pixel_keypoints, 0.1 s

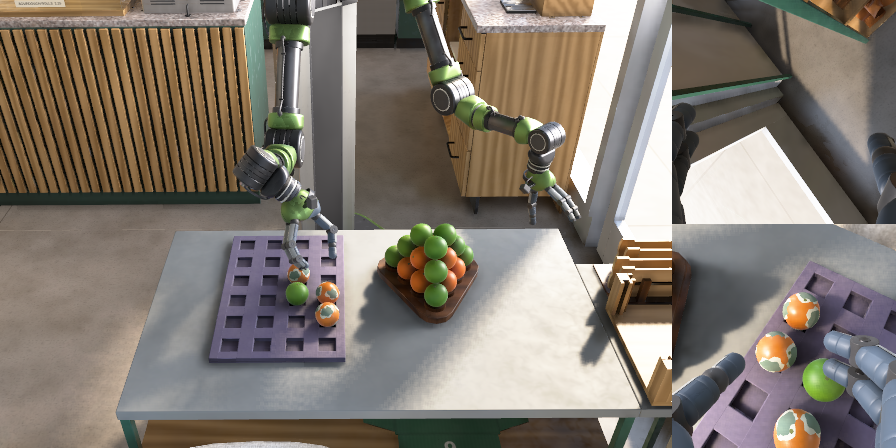R -42 72 1436, 32 95 -2, -82 27 -50, 60, tips 0 -39 146, 12 39 147, -12 38 146. L 609 -17 1848, 36 92 12, -50 8 86, 126, tips 0 75 145, 12 -74 147, -12 -74 147. Camera 1781, -1 -81 -59

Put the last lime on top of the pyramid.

R450489506481559505447574503t500500500i500500500m500500500 L700430500
